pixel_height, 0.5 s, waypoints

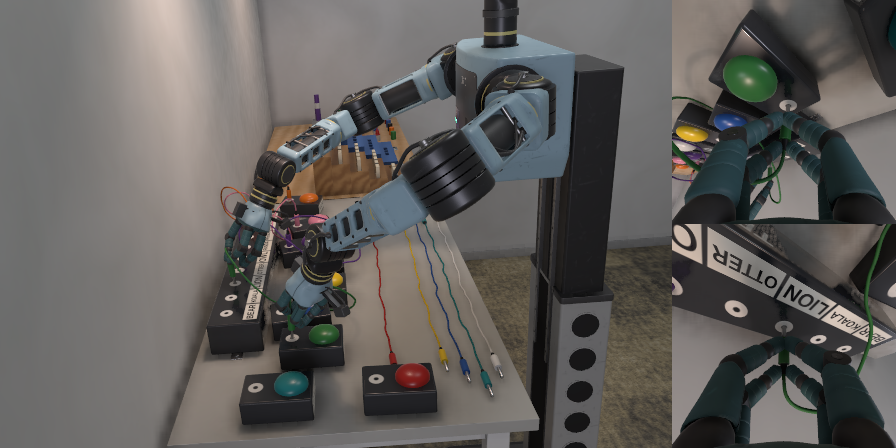R -269 577 1240, -47 84 -27, 51 1 -86, 0, tips 19 -5 130, 19 7 131, -19 9 131, -19 -9 131. L -123 600 1019, -36 84 39, -70 3 -71, 0, tips 19 4 132, 19 -7 132, -19 -8 131, -19 10 131. Base. Camera 705, -3 38 92, 100 8 0

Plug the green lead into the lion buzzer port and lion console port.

R239264110500500500501t500505497i500491496m500488495r500511495 L295323086500500500500t500491496i500512494m500512495r500488495 B500500500
